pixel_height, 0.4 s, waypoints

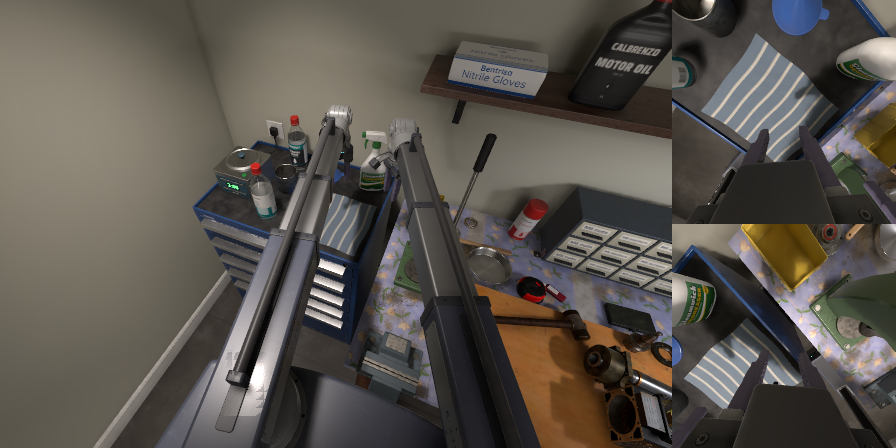R 183 695 713, 0 100 0, 36 0 -93, 42. L 12 696 780, 0 100 0, 92 0 40, 42. Camera 933, 0 77 64, 100 0 0

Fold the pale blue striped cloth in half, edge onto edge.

R372191237501556500500 L313175238501445500500
